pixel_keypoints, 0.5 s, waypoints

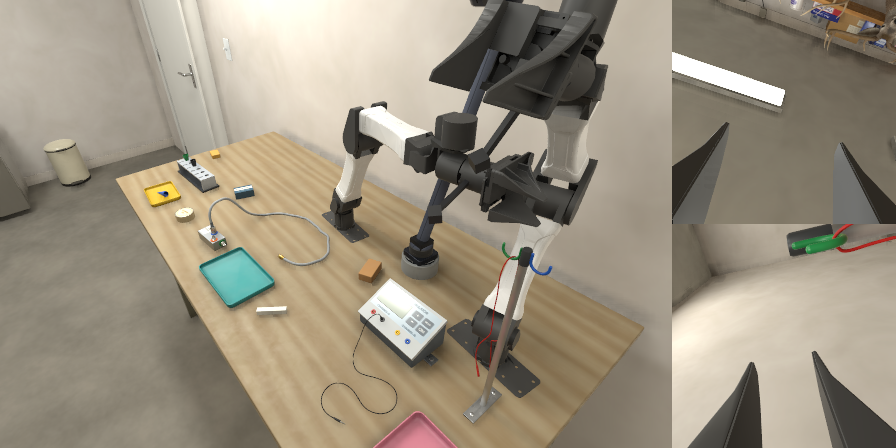R 294 -20 566, 64 38 -66, 7 83 55, 40. L 135 -145 403, -81 3 -58, 51 52 -68, 75. Camera 716, -5 -82 -56

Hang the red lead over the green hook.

R627440500701451501693502501 L685320500661314500595277500
